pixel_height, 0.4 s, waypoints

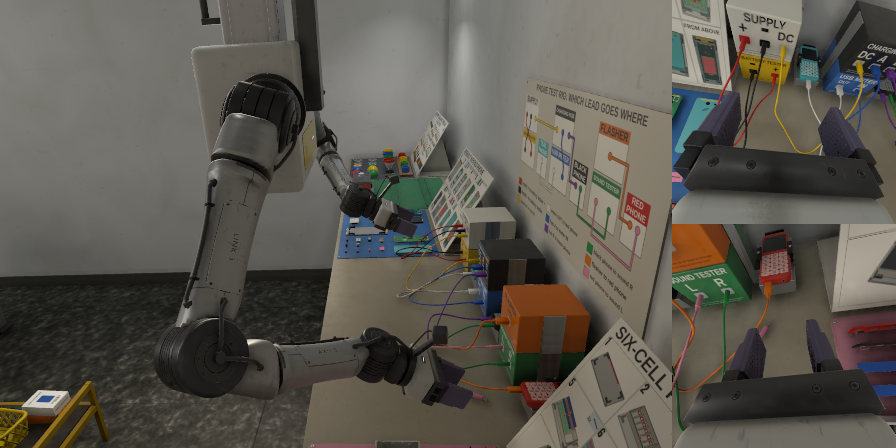R 187 610 689, 89 46 -1, -2 1 -100, 50. L 182 514 1263, 90 43 -6, -7 0 -100, 94. Base. Camera 681, -2 37 93, 100 6 0

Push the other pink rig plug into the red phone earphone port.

R447363071501522515500 L409222167 B500500500
